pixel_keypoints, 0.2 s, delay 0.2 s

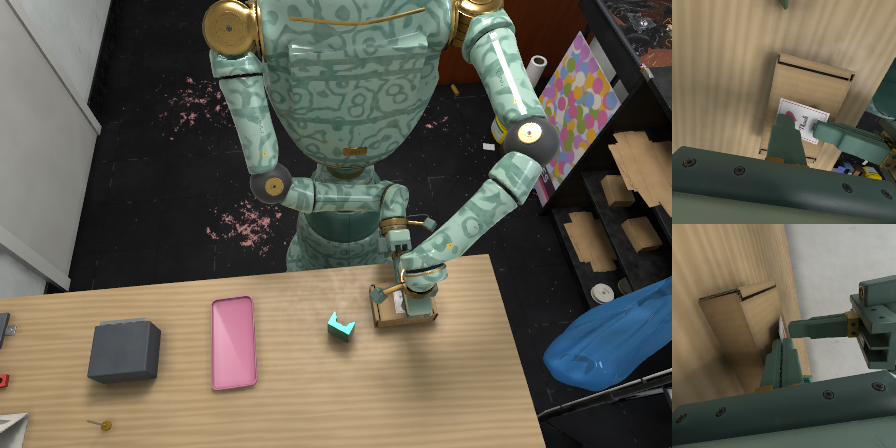R 151 141 1046, 10 97 -21, 4 -21 -98, 0. L 160 181 1016, -1 49 87, -12 -86 49, 0. Base. Camera 1046, 0 -49 -87

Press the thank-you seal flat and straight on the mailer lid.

R558514500563591503565589497 L577592517568615515570628515
